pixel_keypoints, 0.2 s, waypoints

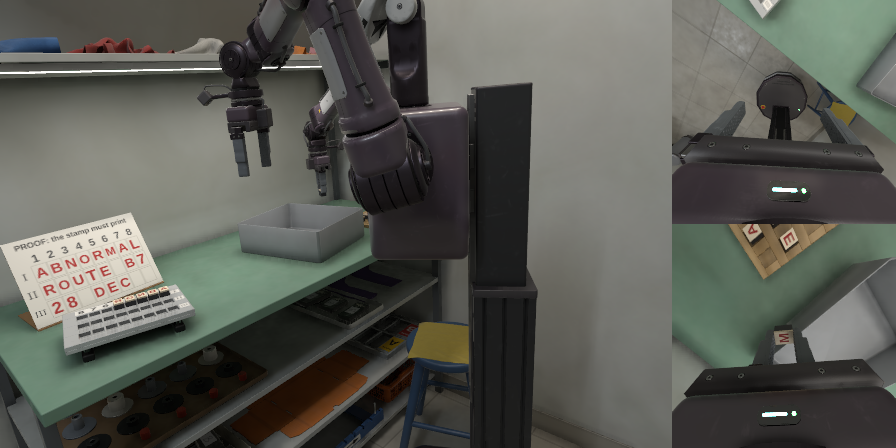R -50 -127 1617, 10 96 25, 33 21 -92, 26. L -168 -122 938, 9 96 27, 22 -28 93, 110. Base. Camera 469, -8 -96 -27

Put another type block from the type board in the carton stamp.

R482397500484445497487448503 L412324500430405500408420500 B509524556
